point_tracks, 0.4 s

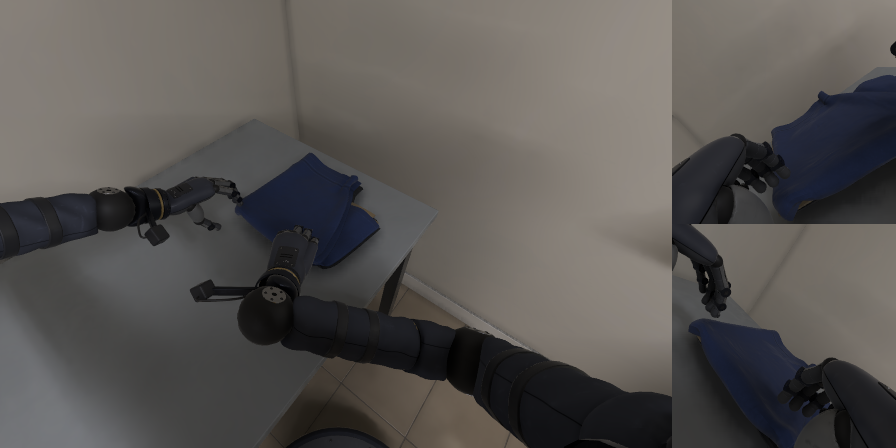R -91 71 620, 0 28 96, 14 -95 27, 55, tips 15 12 124, 21 81 126, 4 82 125, -13 83 121, -28 84 109. L -246 -24 699, 32 39 86, -60 79 -14, 55, tips 15 -12 124, 21 -82 125, 4 -82 125, -12 -82 122, -28 -85 109. Base. Head -5 50. Camera 1410, 0 -64 -77
0: (279.1, 246.0, 0.504)
1: (285.8, 277.2, 0.609)
2: (292.5, 240.2, 0.630)
3: (0.015, 0.012, 0.124)
4: (0.021, 0.081, 0.126)
5: (0.004, 0.082, 0.125)
6: (-0.013, 0.083, 0.121)
7: (-0.028, 0.084, 0.109)
10: (186.6, 186.0, 0.595)
11: (214.8, 225.5, 0.694)
12: (236.4, 199.1, 0.704)
13: (0.015, -0.012, 0.124)
14: (0.021, -0.082, 0.125)
15: (0.004, -0.082, 0.125)
16: (-0.012, -0.082, 0.122)
17: (-0.028, -0.085, 0.109)
base: (0.000, 0.000, 0.000)
head: (-0.087, 0.873)

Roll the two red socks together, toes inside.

0: (284.5, 237.3, 0.482)
1: (288.8, 278.0, 0.579)
2: (287.4, 239.9, 0.607)
5: (0.004, 0.082, 0.126)
10: (174.1, 177.4, 0.572)
11: (200.7, 222.9, 0.666)
12: (223.0, 195.4, 0.686)
13: (0.015, -0.011, 0.124)
16: (-0.012, -0.083, 0.122)
